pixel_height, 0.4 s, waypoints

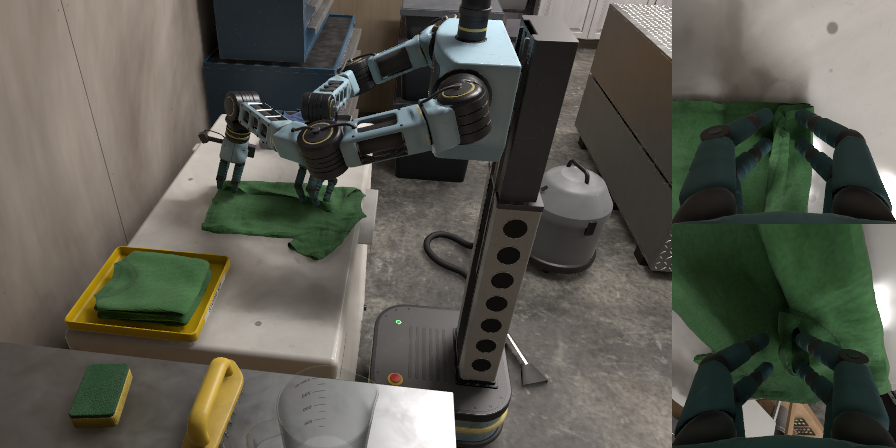R -44 730 1119, -3 97 -25, 57 22 79, 26, tips 19 -23 131, 19 20 130, -19 20 131, -19 -20 131. L -269 734 1196, -25 97 3, 4 -2 100, 22, tips 19 19 130, 19 -19 131, -19 -21 130, -19 20 130. Base. Camera 764, 1 59 81, 100 -1 0

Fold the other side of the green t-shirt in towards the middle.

R307190071501501500511t500496500i500507500m500507500r500494500 L224177065500500499514t500507501i500493500m500495501r500506501
